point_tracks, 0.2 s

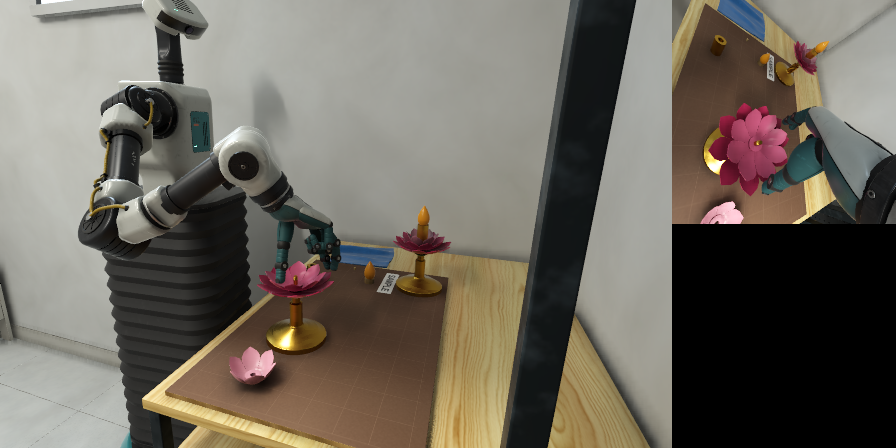R -52 81 662, 9 99 9, 75 -13 65, 96, tips 15 -9 124, 24 103 125, 6 102 125, -10 40 66, -21 39 60. Base. Camera 407, 1 -97 -26
0: (299.5, 201.0, 0.651)
1: (278.3, 275.3, 0.624)
2: (330.6, 261.9, 0.699)
3: (0.015, -0.009, 0.124)
4: (0.024, 0.103, 0.125)
5: (0.006, 0.102, 0.125)
6: (-0.010, 0.040, 0.066)
7: (-0.021, 0.039, 0.060)
base: (0.000, 0.000, 0.000)

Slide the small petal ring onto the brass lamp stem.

0: (299.8, 196.9, 0.649)
1: (278.6, 271.1, 0.623)
2: (330.9, 258.2, 0.698)
7: (-0.021, 0.040, 0.060)
